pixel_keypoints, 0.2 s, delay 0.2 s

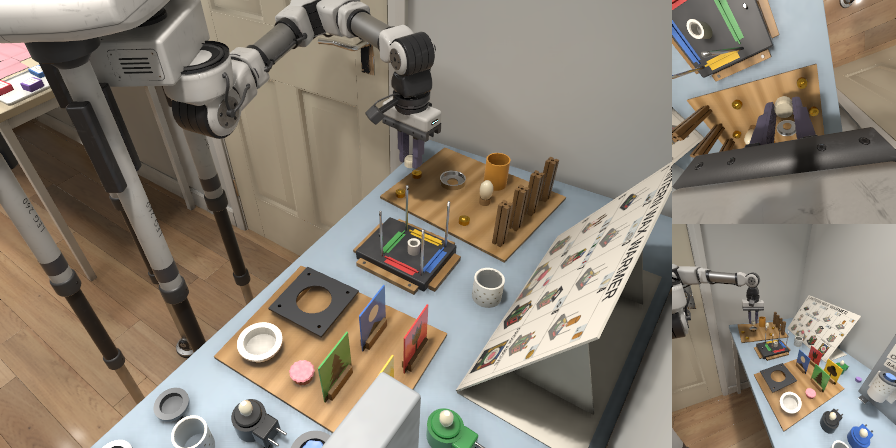R 154 -135 1064, 9 74 66, -69 -44 58, 24. Base. Camera 754, -8 -74 -66

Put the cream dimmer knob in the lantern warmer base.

R551344432555428444547423431 B500500500
